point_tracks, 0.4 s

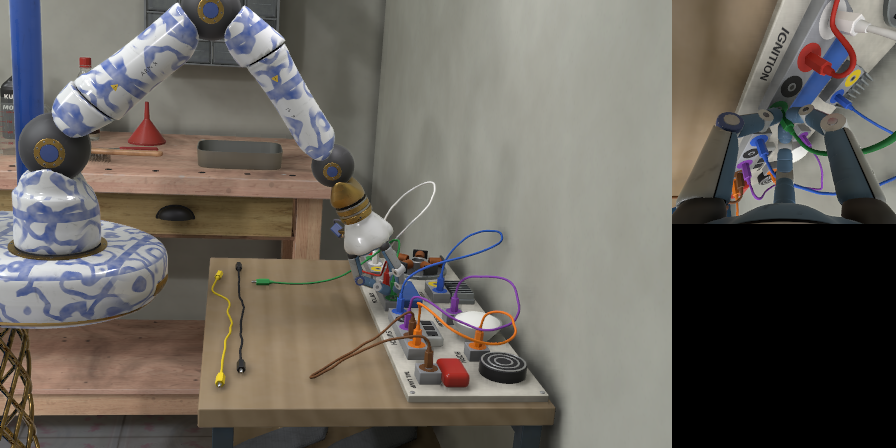R 101 113 1495, 42 85 31, 90 -44 -3, 7, tips 0 -11 144, 10 6 145, -10 7 144. Base. Camera 562, 6 -96 -27
0: (363.5, 229.3, 1.457)
1: (384.3, 288.6, 1.496)
2: (397.6, 282.2, 1.495)
3: (0.000, -0.011, 0.144)
4: (0.010, 0.006, 0.145)
5: (-0.010, 0.007, 0.144)
base: (0.000, 0.000, 0.000)

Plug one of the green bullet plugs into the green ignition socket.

0: (363.5, 232.6, 1.459)
1: (382.9, 292.4, 1.497)
2: (398.4, 284.9, 1.496)
3: (0.000, -0.005, 0.141)
4: (-0.019, 0.000, 0.126)
5: (0.018, -0.002, 0.124)
